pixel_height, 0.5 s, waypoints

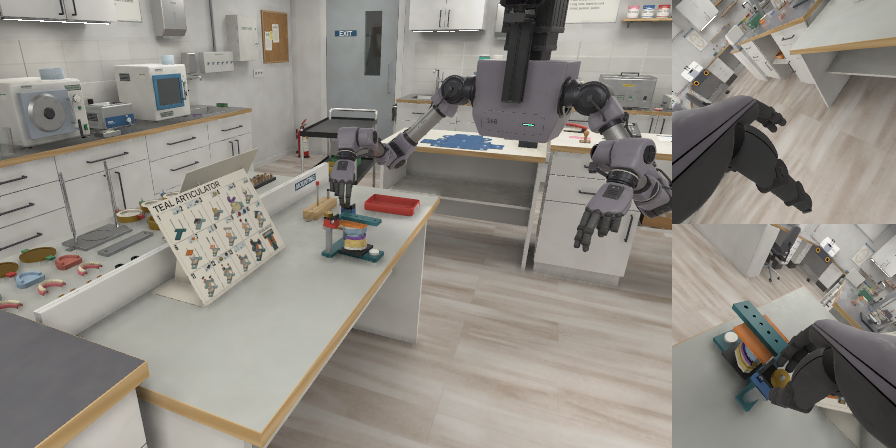R 37 493 1442, 0 100 -2, -20 -2 -98, 31, tips 15 24 125, 22 69 126, 5 70 125, -11 40 66, -27 37 60. L 620 436 999, 0 100 0, 76 0 65, 96, tips 15 10 124, 26 -103 125, 5 -104 125, -11 -40 66, -27 -37 59. Base. Camera 650, 0 37 93, 100 0 0

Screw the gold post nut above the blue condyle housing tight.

R346200157500501500476t500504500i499490500m500491500r500500499l500501499 L591237214t500500500i500500500m500499500r500500500l500500500 B500500500
